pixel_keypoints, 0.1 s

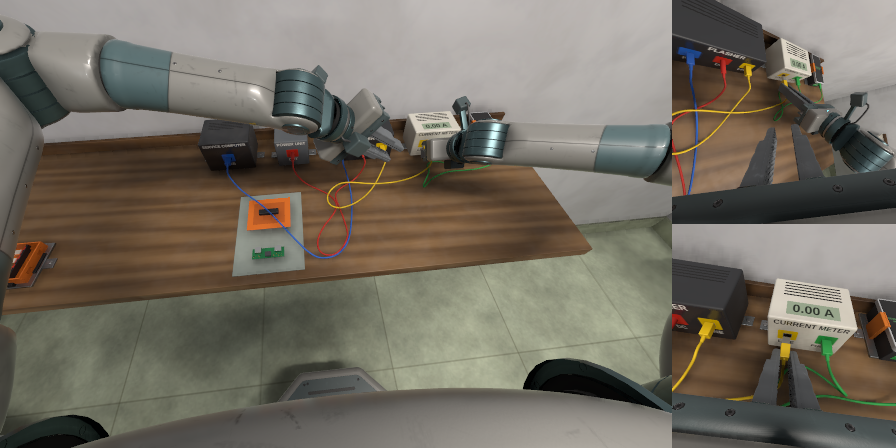R 258 -197 771, -9 -17 98, 99 -9 7, 13. L 115 -155 583, 65 6 75, 68 -48 -55, 24. Base. Camera 566, 0 -57 -82

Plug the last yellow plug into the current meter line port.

R612386503587392503594392502 L519363500 B500500500
